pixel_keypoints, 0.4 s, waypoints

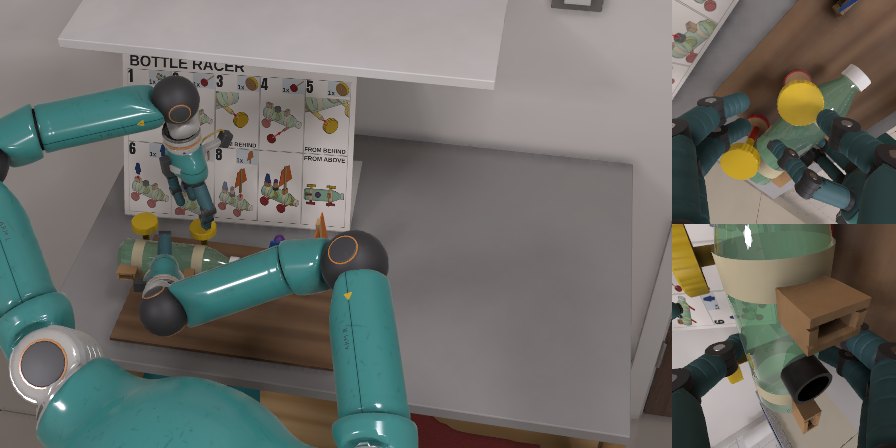R -287 63 1745, -16 -28 95, -7 96 27, 53, tips 0 -37 145, 12 33 146, -12 33 147. L -232 -26 1726, 3 68 74, 54 61 -58, 53, tips 0 35 145, 12 -35 147, -12 -35 147. Camera 1362, -3 -70 -71

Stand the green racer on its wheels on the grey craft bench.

R375598455368565466361619453t500523495i500483496m500482496 L391396494408498491408447497t500500500i500499500m500500500
